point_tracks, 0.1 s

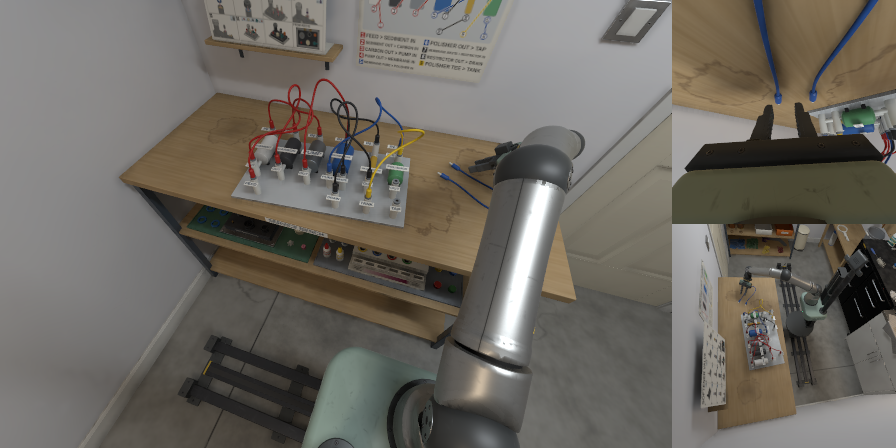R 447 -184 836, -48 2 88, -72 55 -41, 30. Base. Camera 1422, 0 -59 -80
0: (516.4, 155.9, 0.731)
1: (479.3, 161.6, 0.846)
2: (471.4, 168.9, 0.825)
base: (0.000, 0.000, 0.000)

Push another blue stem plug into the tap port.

0: (508.4, 156.3, 0.747)
1: (474.6, 159.7, 0.864)
2: (465.5, 166.3, 0.845)
